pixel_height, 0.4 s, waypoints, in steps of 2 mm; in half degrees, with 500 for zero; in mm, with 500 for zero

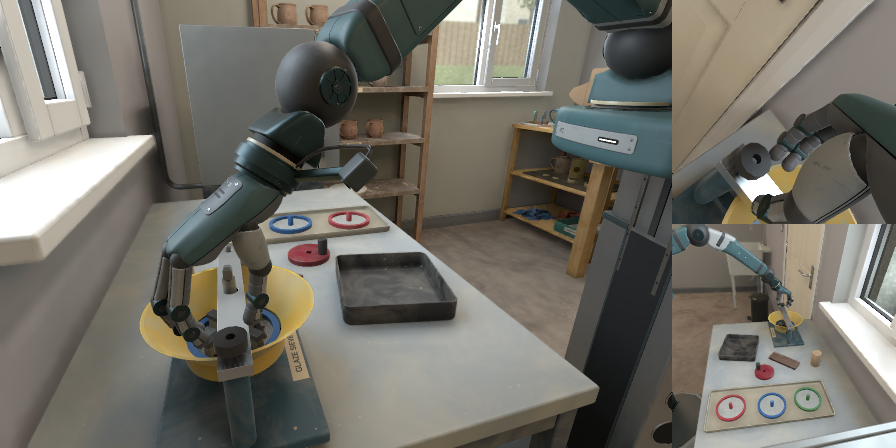R -107 212 291, 0 100 0, -86 0 -50, 34, tips 15 22 125, 24 71 125, 6 71 126. Camera 1198, 0 36 93, 100 1 0

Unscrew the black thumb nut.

R235336494500495500499t500501500i500500500m500500500
